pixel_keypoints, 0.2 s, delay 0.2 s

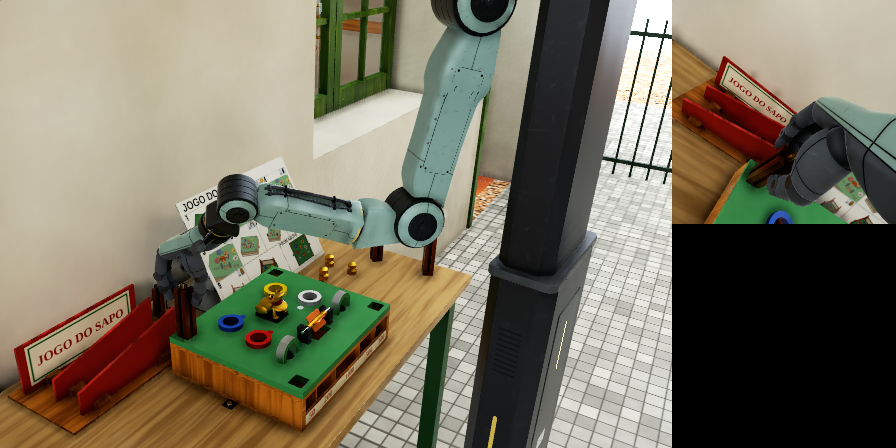R -299 139 1269, -4 90 44, -87 -25 43, 38, tips 19 27 148, 31 84 150, 9 84 150, -14 50 71. Base. Camera 857, 4 -91 -42

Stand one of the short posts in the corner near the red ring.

R343502491361591490333576494t500492500i500509500m499508500r500499508
